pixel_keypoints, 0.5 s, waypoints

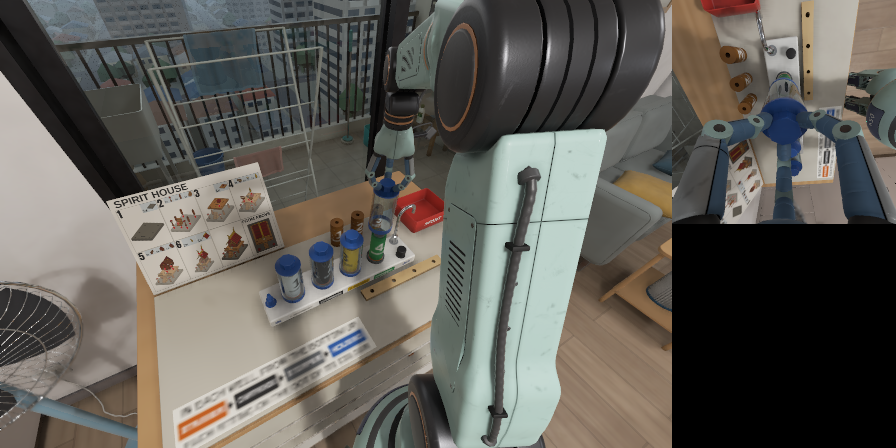R 128 -102 676, 0 70 71, -16 70 -70, 32, tips 0 -23 146, 21 12 146, -21 12 146. Base. Camera 749, 0 -70 -71

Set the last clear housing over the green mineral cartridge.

R552420595547469575546482593t500521490i475485485m525486486 B500500500
